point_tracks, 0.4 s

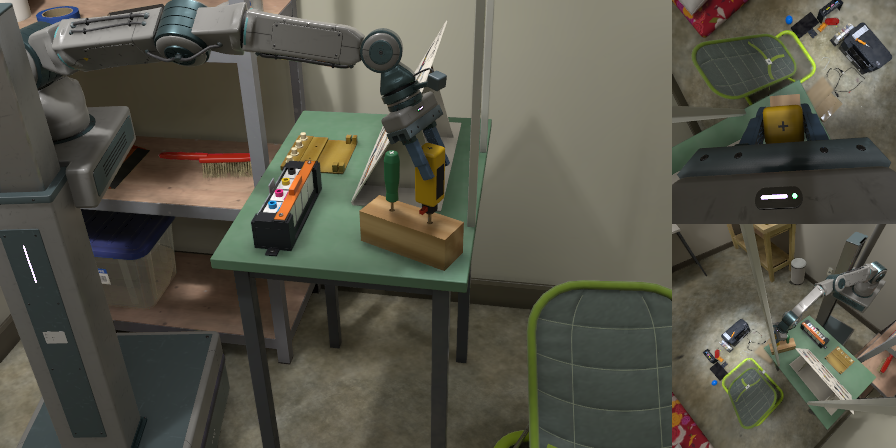R 175 -103 1355, 43 87 23, -60 47 -65, 45. Base. Camera 856, -6 -84 -54
0: (405.8, 104.1, 1.327)
1: (442.6, 157.8, 1.376)
2: (424.1, 173.1, 1.334)
base: (0.000, 0.000, 0.000)

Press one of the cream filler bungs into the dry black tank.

0: (405.3, 103.3, 1.326)
1: (444.0, 155.6, 1.379)
2: (421.7, 174.0, 1.328)
